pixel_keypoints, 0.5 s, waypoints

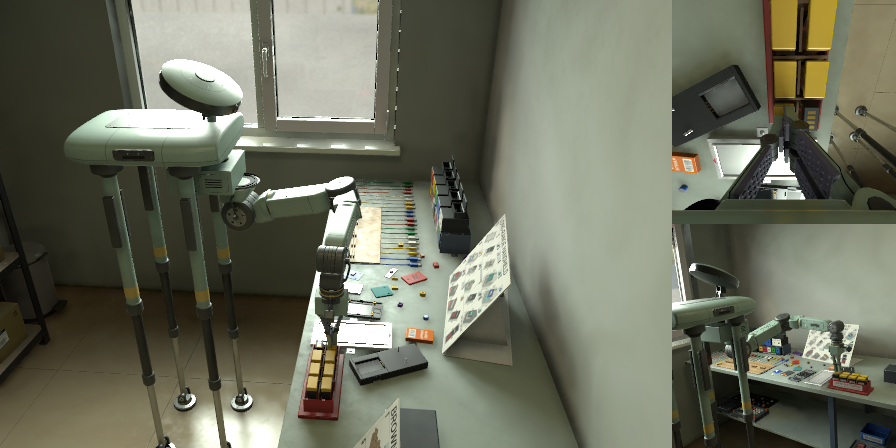R -10 308 1466, 1 89 45, -100 -3 8, 0. Base. Camera 1809, 0 -89 -46

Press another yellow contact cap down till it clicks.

R496591505506647505486646506 B500500500
